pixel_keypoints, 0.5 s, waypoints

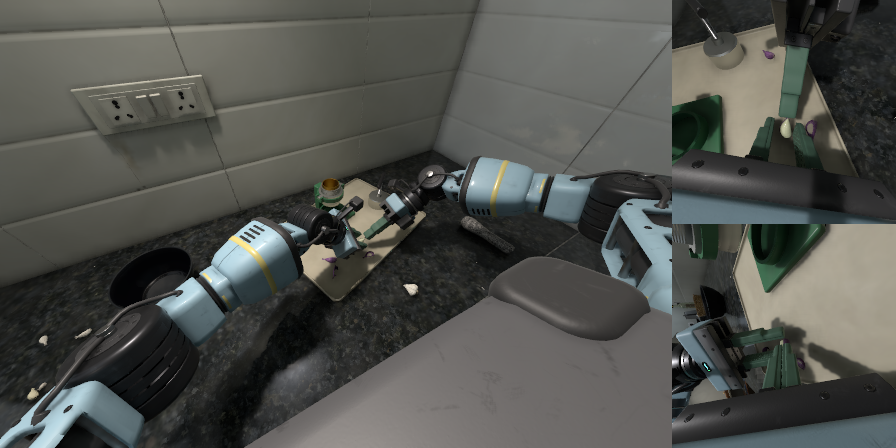R 91 28 628, -74 62 28, 52 25 82, 0. L 64 44 631, 55 21 81, 37 80 -47, 27. Base. Head -27 45. Camera 513, 0 -71 -71

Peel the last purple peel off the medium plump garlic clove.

R568472500 L498510492526532496518516494
